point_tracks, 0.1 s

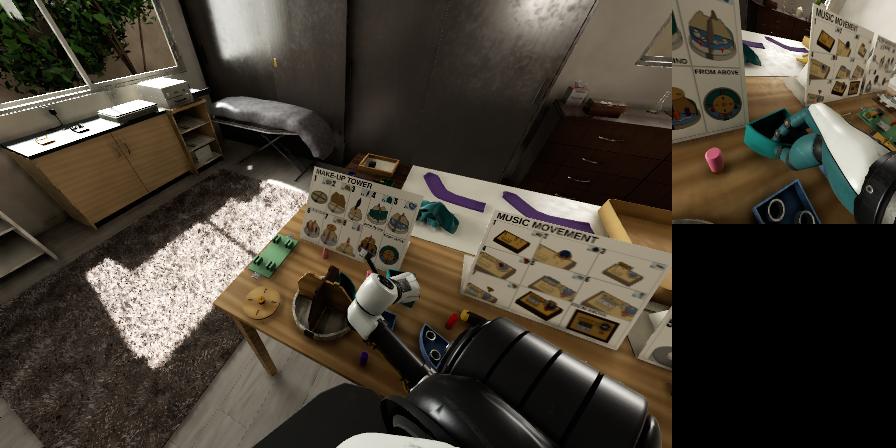R 187 197 744, 1 43 90, 94 -31 14, 0, tips 15 39 124, 27 49 124, 7 53 125, -10 40 59, -21 41 54. Base. Head -34 43. Camera 741, 0 -73 -68
0: (405.6, 277.8, 0.636)
1: (392.6, 287.9, 0.743)
2: (398.5, 285.6, 0.746)
3: (0.015, 0.039, 0.124)
4: (0.027, 0.049, 0.124)
5: (0.007, 0.053, 0.125)
6: (-0.010, 0.040, 0.059)
7: (-0.021, 0.041, 0.054)
base: (0.000, 0.000, 0.000)
head: (-0.600, 0.749)

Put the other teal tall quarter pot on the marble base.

0: (405.8, 274.5, 0.634)
1: (392.8, 285.1, 0.741)
2: (398.7, 282.8, 0.744)
3: (0.020, 0.072, 0.107)
4: (0.020, 0.038, 0.118)
5: (0.004, 0.036, 0.115)
6: (-0.010, 0.041, 0.057)
7: (-0.021, 0.041, 0.053)
